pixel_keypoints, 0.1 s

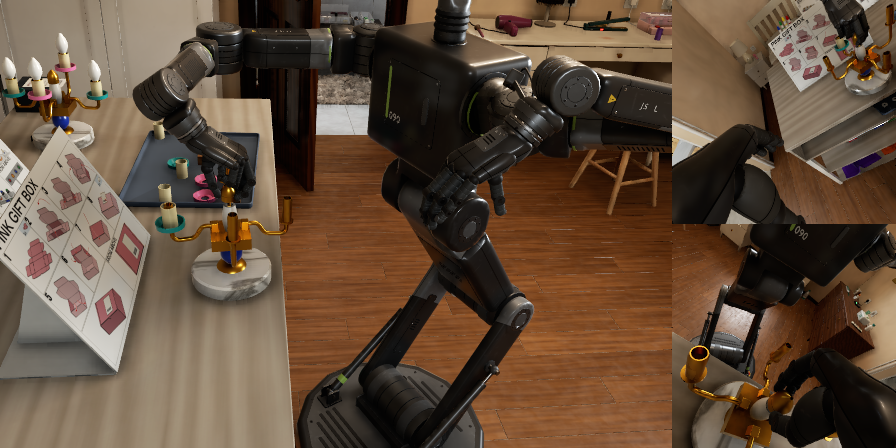R -204 -61 1212, -5 85 52, 100 1 8, 21, tips 15 29 124, 24 64 125, 6 65 125, -10 42 56, -22 42 51. L 188 -19 945, -6 85 52, 97 -7 22, 96, tips 15 12 123, 21 -106 124, 4 -106 125, -13 -107 122, -28 -104 102. Base. Camera 1652, 5 -85 -52

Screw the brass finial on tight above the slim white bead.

R389365502385453502399452501t501511498i499494498m500495498r500500500l500500500 L640367500 B500500500
